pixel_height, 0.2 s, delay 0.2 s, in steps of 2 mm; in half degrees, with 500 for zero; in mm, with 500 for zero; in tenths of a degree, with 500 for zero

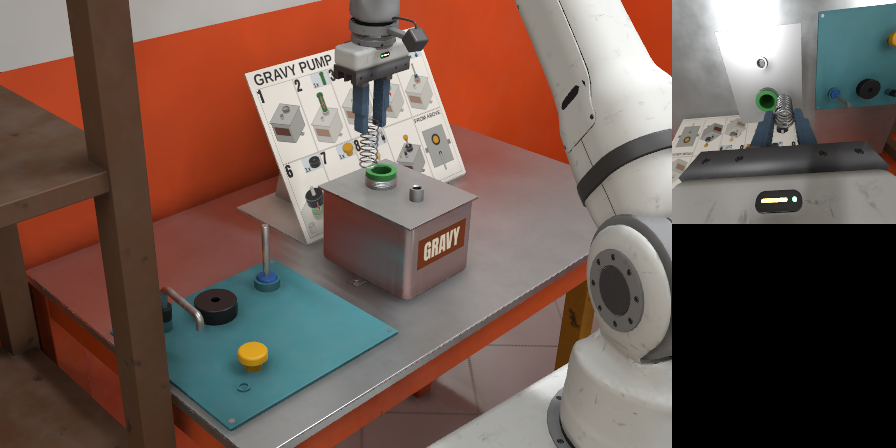R 54 472 1206, -1 100 1, -72 0 -69, 28. Base. Camera 1480, 0 47 88, 100 -1 0

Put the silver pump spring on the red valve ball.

R382120498500500500498
